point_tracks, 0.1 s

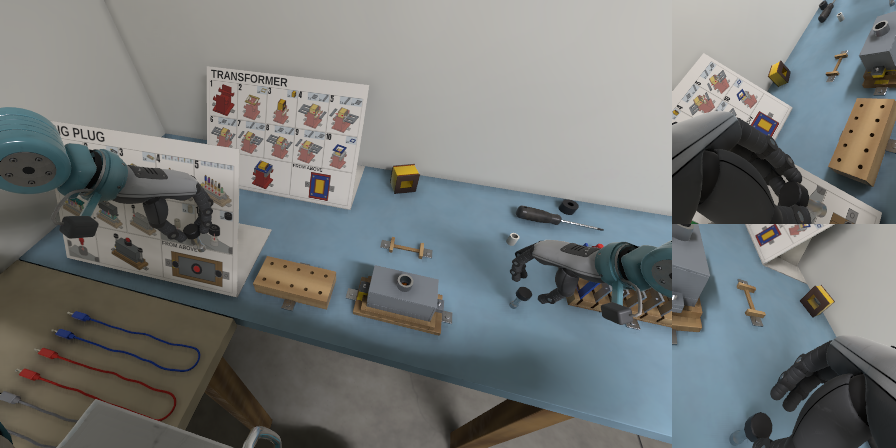R 362 113 566, 0 67 74, -42 -67 61, 37, tips 15 21 124, 24 73 125, 6 73 125. L -236 8 503, 0 67 74, -70 53 -47, 18, tips 14 -29 124, 24 -62 125, 6 -61 125. Base. Head 15 48. Camera 578, 0 -67 -74
0: (567.9, 244.4, 0.477)
1: (544.2, 297.3, 0.549)
2: (519.2, 272.6, 0.583)
3: (0.015, 0.021, 0.124)
4: (0.024, 0.073, 0.125)
5: (0.006, 0.073, 0.125)
10: (159.3, 169.6, 0.414)
11: (179.6, 234.5, 0.494)
12: (201.1, 222.1, 0.512)
13: (0.014, -0.029, 0.124)
14: (0.024, -0.062, 0.125)
15: (0.006, -0.061, 0.125)
base: (0.000, 0.000, 0.000)
head: (0.263, 0.838)

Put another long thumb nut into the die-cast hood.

0: (563.0, 249.1, 0.485)
1: (540.5, 300.7, 0.557)
2: (515.8, 275.9, 0.592)
3: (0.015, 0.020, 0.124)
10: (159.3, 169.5, 0.413)
11: (183.9, 232.0, 0.497)
12: (197.0, 224.4, 0.508)
13: (0.016, -0.040, 0.121)
14: (0.023, -0.056, 0.124)
15: (0.006, -0.057, 0.124)
